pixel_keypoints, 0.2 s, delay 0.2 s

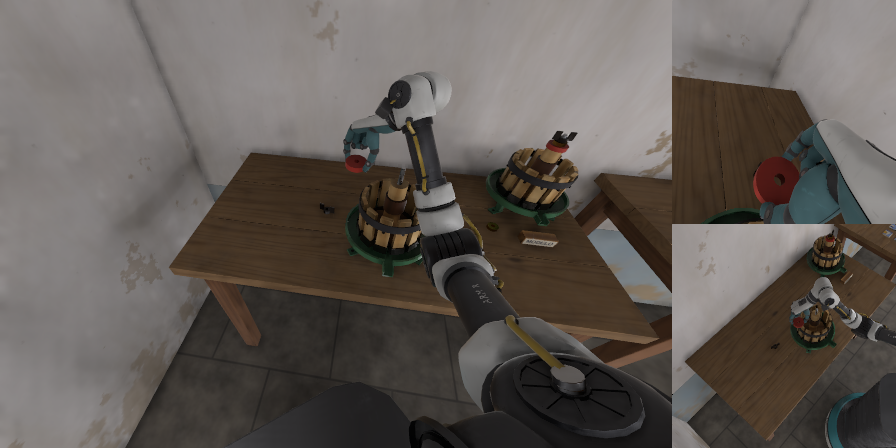R 53 -163 655, -21 73 65, -68 -58 44, 33, tips 16 13 124, 15 77 125, 6 45 63, -10 43 56, -22 42 51. Base. Head -26 43. Camera 632, 2 -69 -72

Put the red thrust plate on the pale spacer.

R544323466536403472524393463t500520497i503481496m500500500r500499500l501500501 B500500500 E500500
